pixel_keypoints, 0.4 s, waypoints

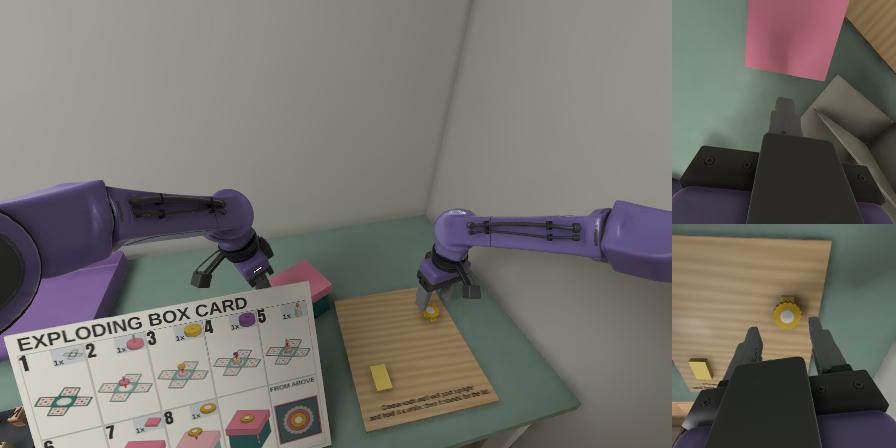R 225 172 707, -2 78 63, 91 -24 32, 58. L -154 135 651, 15 71 69, 63 47 -62, 0. Base. Camera 639, 0 -80 -60

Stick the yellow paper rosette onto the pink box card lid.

R606575544 L407538501 B500500500
